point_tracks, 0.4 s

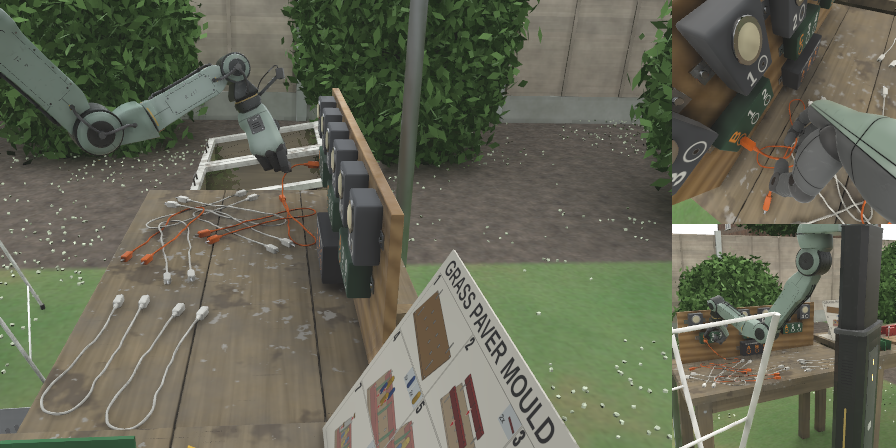R -126 -159 1580, 31 51 80, 22 78 -58, 15, tips 22 33 129, 23 80 131, 8 53 89, -13 48 79. Base. Camera 613, 3 -92 -38
0: (266.0, 130.4, 1.484)
1: (283.9, 155.4, 1.590)
2: (286.3, 165.2, 1.570)
3: (0.022, 0.033, 0.129)
4: (0.023, 0.080, 0.131)
5: (0.008, 0.053, 0.089)
6: (-0.013, 0.048, 0.079)
base: (0.000, 0.000, 0.000)

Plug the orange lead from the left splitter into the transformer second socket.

0: (253.8, 126.7, 1.473)
1: (265.4, 154.2, 1.581)
2: (271.0, 162.8, 1.562)
3: (0.022, 0.032, 0.129)
5: (0.008, 0.053, 0.090)
6: (-0.014, 0.048, 0.079)
